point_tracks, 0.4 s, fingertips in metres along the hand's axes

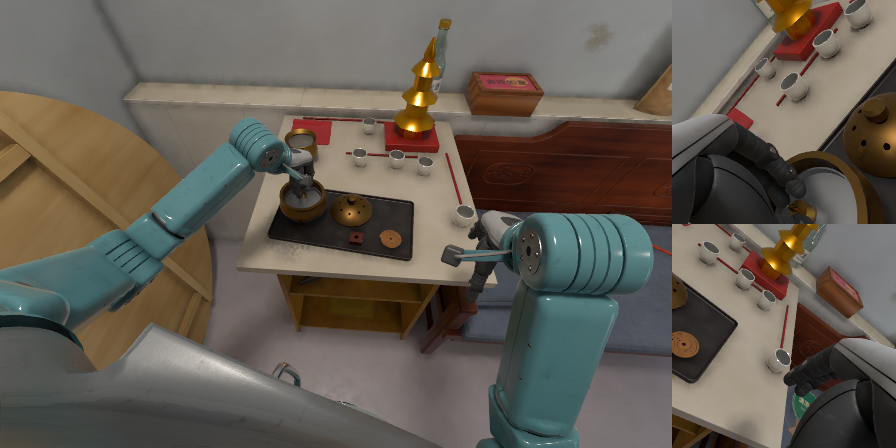R 222 62 455, 0 61 79, 35 -74 57, 96, tips 15 -12 123, 21 106 124, 4 106 125. L -81 -85 684, 0 61 79, -35 74 -57, 15, tips 15 -30 124, 24 -58 126, 6 -61 125. Base. Camera 588, 0 -61 -79
0: (510.3, 213.9, 0.360)
1: (471.0, 293.5, 0.421)
2: (476.1, 234.0, 0.488)
3 thumb: (0.015, -0.012, 0.123)
4 index: (0.021, 0.106, 0.124)
5 middle: (0.004, 0.106, 0.125)
10: (295.9, 146.7, 0.589)
11: (298.3, 192.6, 0.674)
12: (304.3, 183.0, 0.694)
13 thumb: (0.015, -0.030, 0.124)
14 index: (0.024, -0.058, 0.126)
15 middle: (0.006, -0.061, 0.125)
base: (0.000, 0.000, 0.000)

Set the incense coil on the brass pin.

0: (510.4, 214.0, 0.360)
1: (471.0, 293.6, 0.421)
2: (476.1, 234.1, 0.488)
10: (325.1, 143.6, 0.550)
11: (318.5, 198.2, 0.625)
12: (334.2, 177.5, 0.665)
13 thumb: (0.015, -0.010, 0.124)
14 index: (0.024, -0.082, 0.125)
15 middle: (0.006, -0.083, 0.125)
